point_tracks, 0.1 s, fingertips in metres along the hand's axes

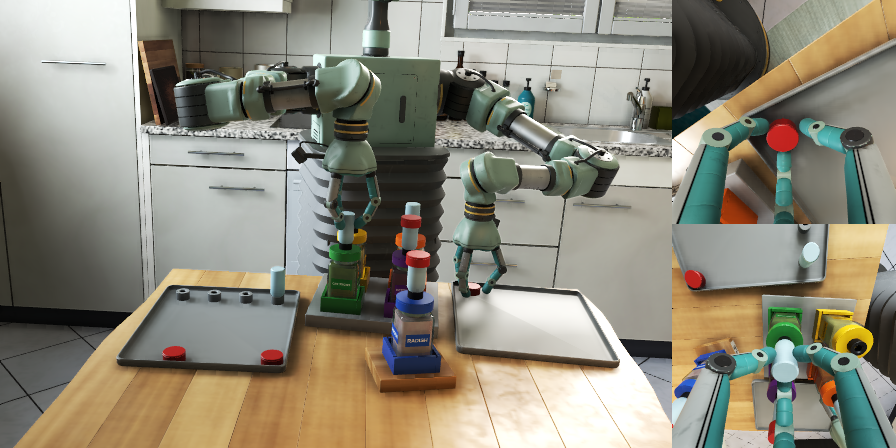R 19 -6 1203, -4 96 28, 58 -21 79, 22, tips 0 -18 145, 18 9 145, -16 10 145. L 284 130 1390, -3 96 28, 100 6 -7, 40, tips 0 29 146, 24 -14 147, -25 -14 147. Base. Camera 525, 4 -96 -28
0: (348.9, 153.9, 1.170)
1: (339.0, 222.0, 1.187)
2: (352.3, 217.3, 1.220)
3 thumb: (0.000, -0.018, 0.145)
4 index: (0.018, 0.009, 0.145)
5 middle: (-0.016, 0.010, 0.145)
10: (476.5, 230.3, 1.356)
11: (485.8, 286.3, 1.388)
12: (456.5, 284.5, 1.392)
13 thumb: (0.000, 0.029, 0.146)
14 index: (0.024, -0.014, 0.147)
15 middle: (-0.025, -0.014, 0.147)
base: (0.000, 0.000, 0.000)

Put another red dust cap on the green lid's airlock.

0: (348.7, 156.3, 1.171)
1: (338.4, 224.5, 1.187)
2: (352.6, 219.4, 1.222)
3 thumb: (0.000, -0.020, 0.145)
4 index: (0.020, 0.010, 0.145)
5 middle: (-0.018, 0.011, 0.145)
10: (476.5, 230.5, 1.356)
11: (484.8, 286.4, 1.388)
12: (457.5, 284.7, 1.392)
13 thumb: (0.000, 0.028, 0.146)
14 index: (0.023, -0.013, 0.146)
15 middle: (-0.023, -0.013, 0.146)
